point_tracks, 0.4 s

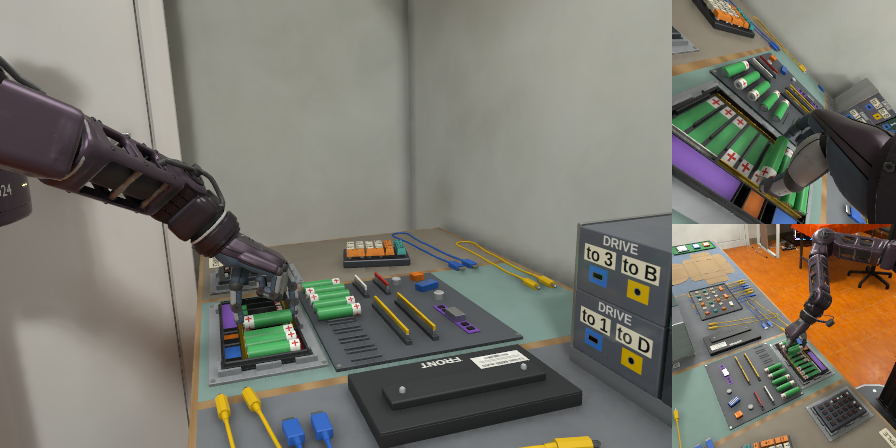R -93 118 657, 7 97 22, 97 -12 23, 41, tips 13 3 105, 13 75 105, 5 37 53, -8 34 48, -18 34 44. Base. Camera 290, -5 -97 -22
0: (256.5, 223.9, 0.631)
1: (243.4, 313.9, 0.650)
2: (288.4, 306.5, 0.664)
3: (0.013, 0.003, 0.105)
4: (0.013, 0.075, 0.105)
5: (0.005, 0.037, 0.053)
6: (-0.008, 0.034, 0.048)
7: (-0.018, 0.034, 0.044)
base: (0.000, 0.000, 0.000)

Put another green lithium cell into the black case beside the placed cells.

0: (250.3, 232.2, 0.631)
1: (248.0, 320.9, 0.654)
2: (281.4, 313.6, 0.664)
3: (0.013, 0.017, 0.104)
4: (0.014, 0.061, 0.105)
5: (0.005, 0.037, 0.054)
6: (-0.008, 0.034, 0.049)
